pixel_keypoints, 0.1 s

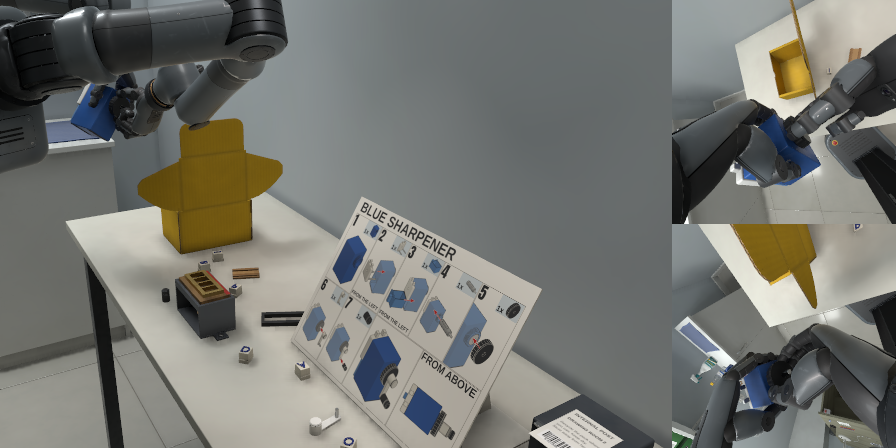R -459 -250 1390, -83 -31 46, -9 89 44, 38, tips 17 19 123, 26 72 125, 6 73 125, -13 42 57. L -503 -252 1405, -42 89 -14, -39 -32 -86, 51, tips 18 -15 124, 27 -82 125, 6 -82 125, -16 -82 121. Base. Camera 661, 3 -93 -37

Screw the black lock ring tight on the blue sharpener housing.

R327346500291312509284341492t502524495i499490497m500488496r500500500 L296255500261317504279335496t506446476i498534491m499521494r496508499 B500500500
